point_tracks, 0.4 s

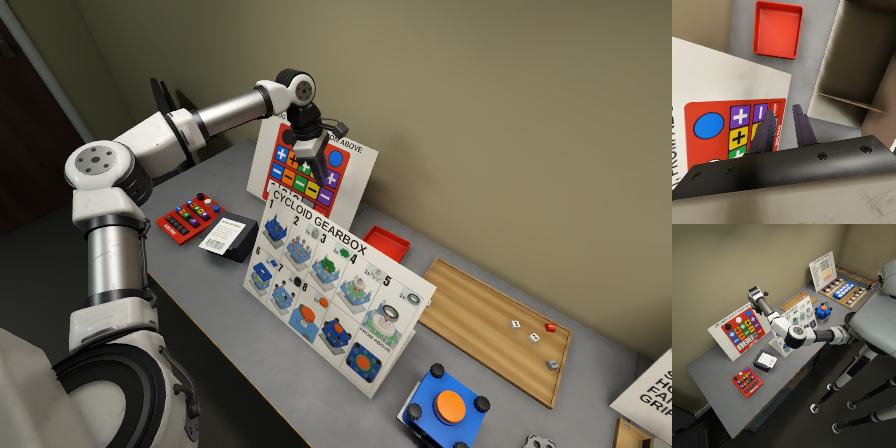R -34 -118 763, 22 70 68, -24 71 -66, 25. Base. Camera 727, 2 -67 -74
0: (308.4, 133.3, 0.681)
1: (324.0, 170.8, 0.778)
2: (319.2, 181.9, 0.748)
base: (0.000, 0.000, 0.000)

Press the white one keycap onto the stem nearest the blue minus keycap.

0: (353.5, 154.6, 0.665)
1: (366.0, 189.0, 0.762)
2: (364.6, 201.3, 0.732)
